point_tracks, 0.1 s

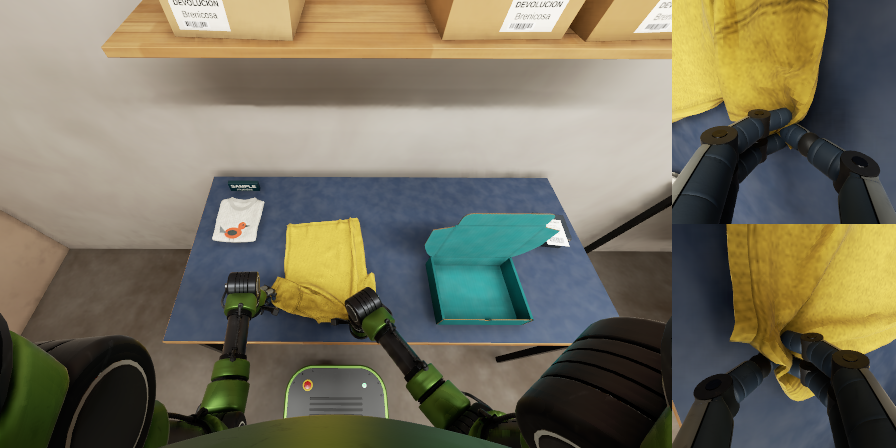R 66 296 932, -4 7 100, -7 -100 7, 0, tips 0 -7 147, 12 6 148, -12 4 148. L -228 253 960, 20 11 97, -38 93 -3, 0, tips 0 5 143, 12 -2 146, -12 -3 146. Base. Head 0 58. Camera 980, 0 -53 -85
0: (359.2, 321.6, 0.812)
1: (354.8, 314.7, 0.931)
2: (354.4, 308.6, 0.933)
3: (0.000, -0.007, 0.147)
4: (0.012, 0.006, 0.148)
5: (-0.012, 0.004, 0.148)
10: (251.7, 302.4, 0.843)
11: (267.7, 299.3, 0.959)
12: (269.9, 293.9, 0.960)
13: (0.000, 0.005, 0.143)
14: (0.012, -0.002, 0.146)
15: (-0.012, -0.003, 0.146)
base: (0.000, 0.000, 0.000)
head: (0.002, 1.012)

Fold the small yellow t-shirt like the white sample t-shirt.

0: (359.2, 321.7, 0.812)
1: (354.8, 314.7, 0.931)
2: (354.4, 308.7, 0.933)
3: (0.000, 0.013, 0.136)
4: (0.012, -0.011, 0.140)
5: (-0.012, -0.012, 0.140)
10: (251.5, 303.3, 0.841)
11: (267.5, 300.2, 0.957)
12: (269.7, 294.8, 0.958)
13: (0.000, -0.023, 0.124)
14: (0.012, 0.023, 0.130)
15: (-0.012, 0.023, 0.130)
